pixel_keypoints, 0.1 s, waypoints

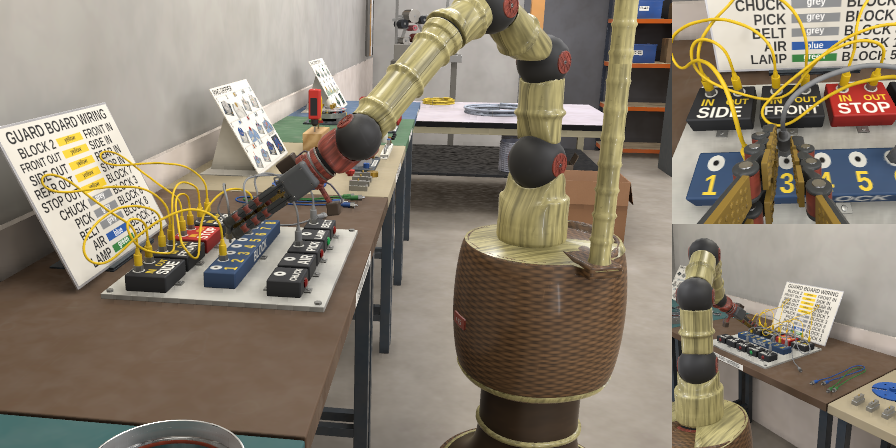R -181 -2 1362, -80 54 27, 14 -27 95, 12. Base. Camera 1322, 1 -96 -27

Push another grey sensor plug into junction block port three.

R452454505401509509403504500 B500500500
